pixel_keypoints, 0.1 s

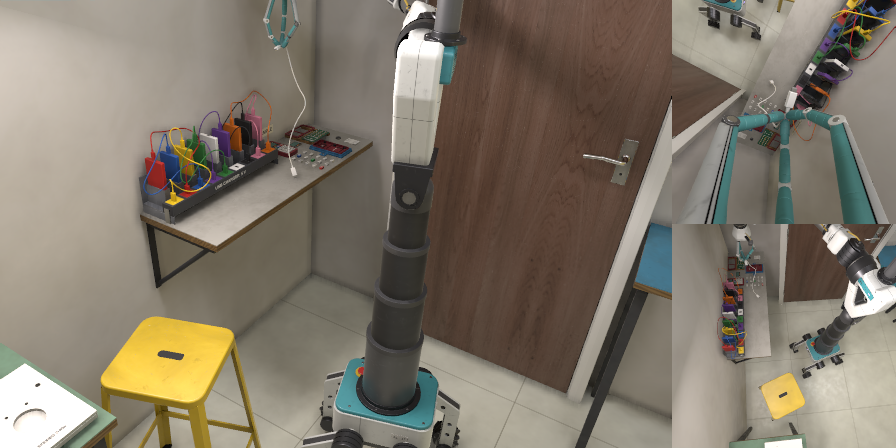R -167 -558 1771, -10 83 55, -85 -36 39, 4, tips 0 -6 200, 8 5 199, -7 5 200. Base. Camera 1737, 4 -85 -52

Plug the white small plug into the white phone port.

R441184492440244493437242491t500506498i495496498m507494497 B500500500
